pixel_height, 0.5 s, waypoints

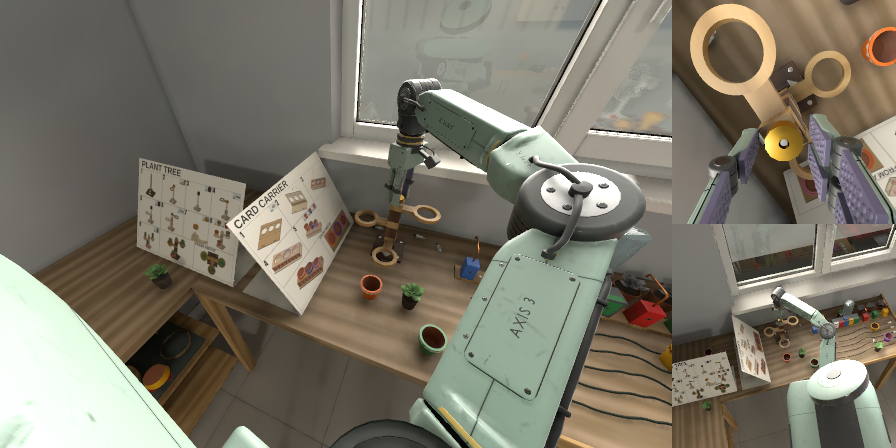R 178 353 558, 0 100 0, -80 0 -60, 42. Base. Camera 573, 0 64 77, 100 0 0

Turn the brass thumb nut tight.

R398194219500400500500 B500500500
